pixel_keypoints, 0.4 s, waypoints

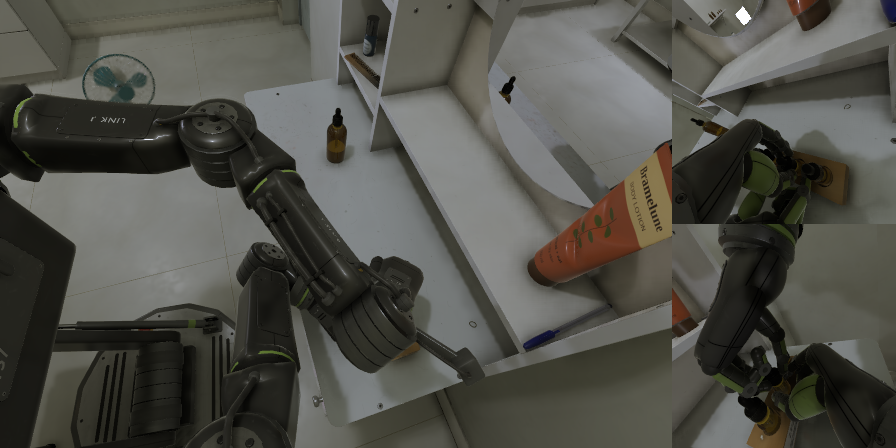R 87 146 565, 81 1 59, 34 82 -47, 7, tips 16 33 123, 16 65 124, 7 45 63, -10 43 56, -22 42 51. L 92 130 537, -4 51 86, -48 74 -47, 16, tips 15 -30 124, 24 -61 126, 6 -61 125, -10 -40 65, -21 -39 58. Base. Camera 594, 4 -51 -86

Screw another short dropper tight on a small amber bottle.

R493644501546618500552634506t501539479i509454472m500499500r500500500l501499501 L574576503552623512560612494t500491498i499504499m500505499r500500496l501500496 B500500500
